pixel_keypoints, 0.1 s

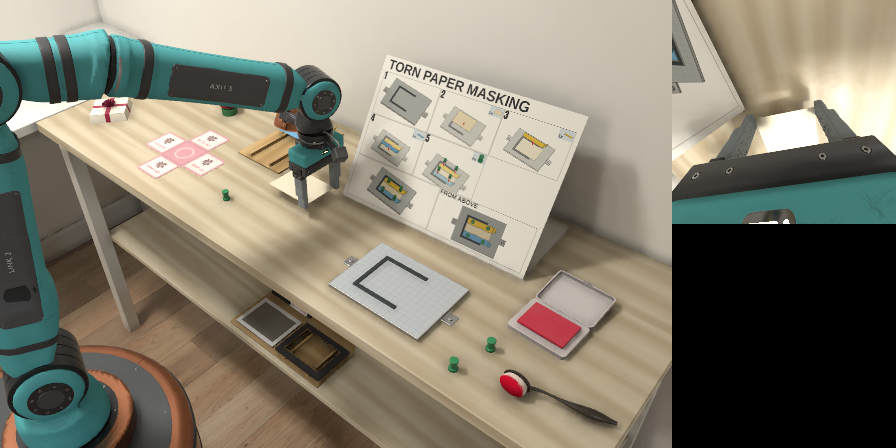R -35 -65 1315, 3 79 62, -69 47 -56, 81. Camera 808, -4 -78 -63

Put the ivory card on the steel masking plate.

R494399462513460462481493463
